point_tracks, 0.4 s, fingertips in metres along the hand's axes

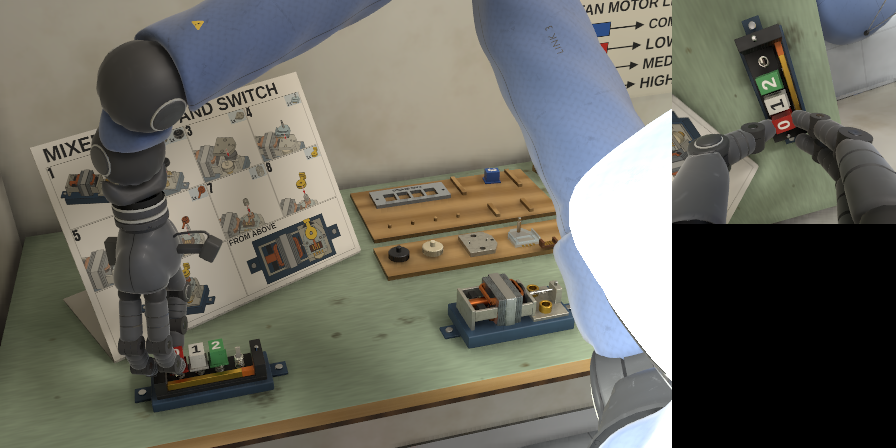R -206 153 954, 6 88 46, -15 47 -87, 20, tips 0 -21 177, 15 17 180, -15 26 178. Base. Camera 662, -5 -87 -50
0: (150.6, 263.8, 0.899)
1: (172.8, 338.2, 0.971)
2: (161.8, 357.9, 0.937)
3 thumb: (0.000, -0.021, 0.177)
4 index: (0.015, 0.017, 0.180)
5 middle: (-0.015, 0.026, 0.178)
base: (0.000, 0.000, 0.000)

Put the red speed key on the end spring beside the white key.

0: (150.6, 264.1, 0.899)
1: (173.1, 337.9, 0.973)
2: (161.3, 358.9, 0.936)
3 thumb: (0.000, -0.023, 0.177)
4 index: (0.015, 0.019, 0.180)
5 middle: (-0.015, 0.028, 0.178)
